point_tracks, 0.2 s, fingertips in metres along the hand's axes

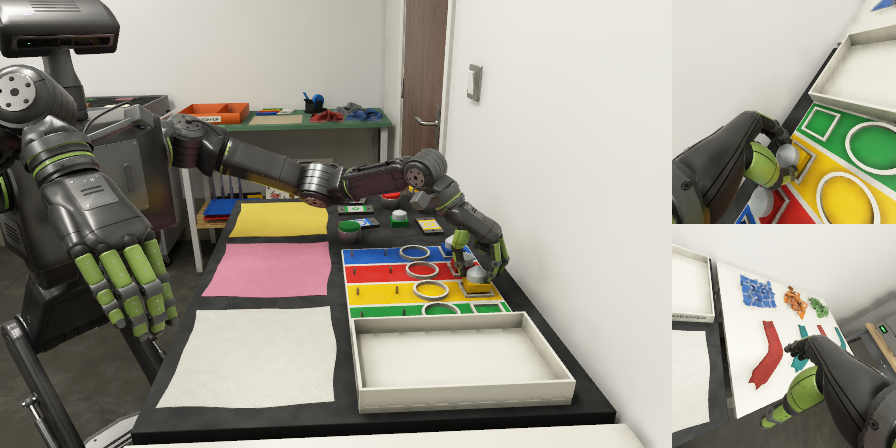R -215 79 509, 2 92 39, 77 24 -60, 96, tips 15 -12 123, 21 106 124, 4 106 125, -13 107 122, -28 104 102. L 271 93 912, 8 93 36, -90 -9 43, 31, tips 14 -21 124, 24 -66 125, 6 -67 125, -10 -42 56, -22 -42 51. Base. Camera 494, -2 -92 -38
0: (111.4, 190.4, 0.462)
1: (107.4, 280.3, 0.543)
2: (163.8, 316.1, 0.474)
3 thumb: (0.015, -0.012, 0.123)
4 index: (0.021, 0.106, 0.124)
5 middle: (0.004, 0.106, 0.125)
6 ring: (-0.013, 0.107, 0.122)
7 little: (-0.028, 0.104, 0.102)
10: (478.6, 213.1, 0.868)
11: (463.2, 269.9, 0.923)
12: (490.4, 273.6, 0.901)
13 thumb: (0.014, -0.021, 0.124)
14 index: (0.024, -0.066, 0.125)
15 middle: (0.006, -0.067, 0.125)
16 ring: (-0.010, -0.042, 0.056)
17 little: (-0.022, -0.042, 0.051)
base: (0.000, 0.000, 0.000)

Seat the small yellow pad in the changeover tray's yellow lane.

0: (111.3, 190.2, 0.462)
1: (107.4, 280.3, 0.543)
2: (163.7, 315.8, 0.474)
10: (478.6, 214.8, 0.870)
11: (467.1, 272.0, 0.921)
12: (486.4, 274.6, 0.906)
13 thumb: (0.016, -0.038, 0.120)
14 index: (0.023, -0.060, 0.124)
15 middle: (0.006, -0.060, 0.123)
16 ring: (-0.010, -0.043, 0.056)
